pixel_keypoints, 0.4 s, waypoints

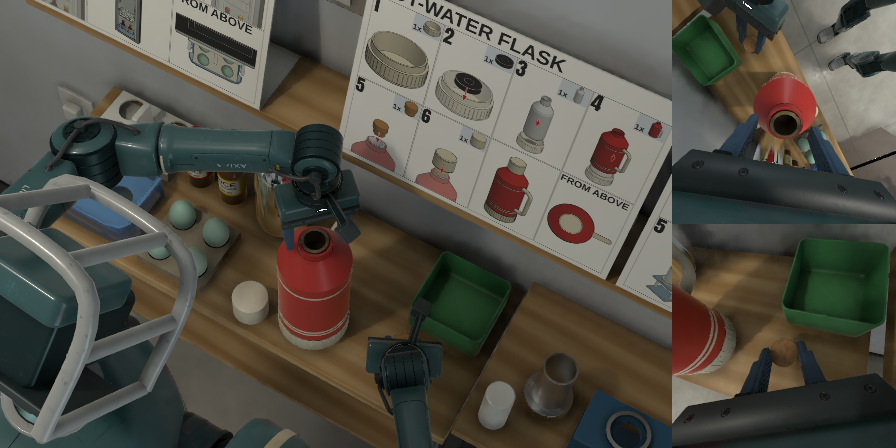R 105 190 1772, 4 -9 99, 100 7 -3, 35. L -29 15 1623, -3 51 86, -96 23 -17, 69. Base. Camera 1665, 3 -52 -85

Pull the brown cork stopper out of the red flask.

R565708509550682509577685509 L480460509450535508506515508
